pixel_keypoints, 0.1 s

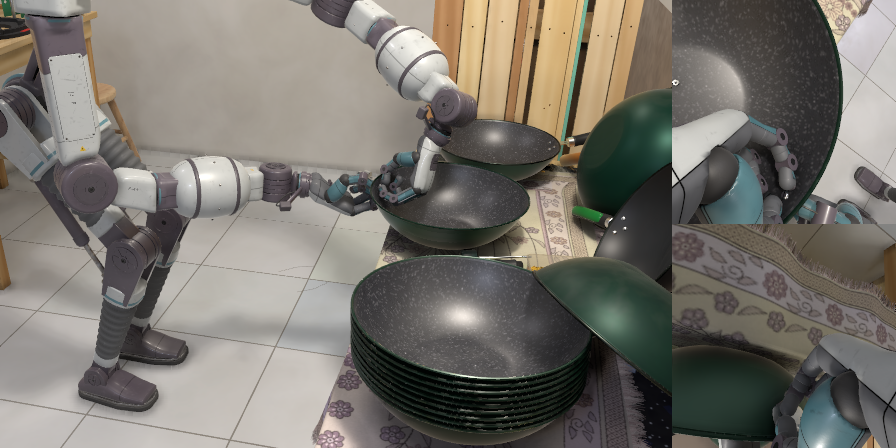R 100 -93 1726, 85 -34 -40, 53 58 62, 0, tips 25 46 133, 28 68 135, 9 55 81. L 107 -89 1723, -82 27 51, -28 -96 6, 0, tips 13 -48 133, 37 -66 135, 8 -56 100. Base. Camera 1347, 2 -89 -46

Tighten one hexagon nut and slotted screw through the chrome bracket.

R498467500539437500543444500t500502499i501497498m500500501 L588420500542435500545451500t506507500i494494500m500500500 B500500500
